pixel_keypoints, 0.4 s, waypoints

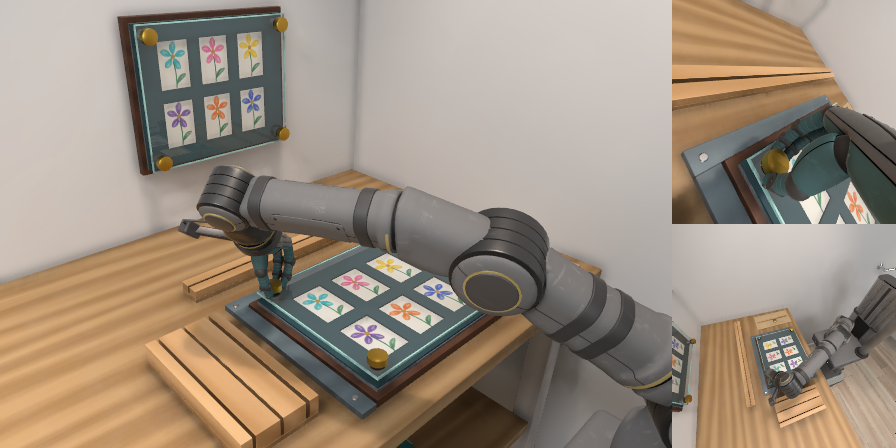R -93 92 832, -2 89 46, 44 -40 80, 19, tips 10 24 104, 19 55 105, 6 54 105. Base. Camera 511, 2 -89 -45

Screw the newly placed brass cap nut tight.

R434482500434596506439583495t500501500i500499500m500499500 B500500500
